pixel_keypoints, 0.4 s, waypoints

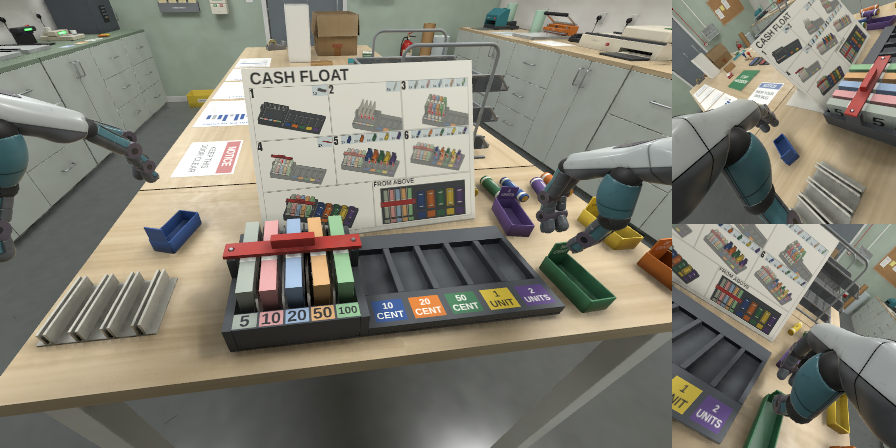R 349 11 447, 0 78 62, -17 -61 77, 24, tips 21 35 153, 30 80 154, 5 80 154. L -311 -19 369, 0 78 62, -39 57 -72, 119, tips 21 30 142, 30 -146 143, 6 -147 144. Base. Head -7 39. Camera 368, 0 -78 -62

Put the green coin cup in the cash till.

R777405509743525508721498507t500500500i500500500m500500500 L192332501190527500301438501t500500500i500499500m500500500 B500500500
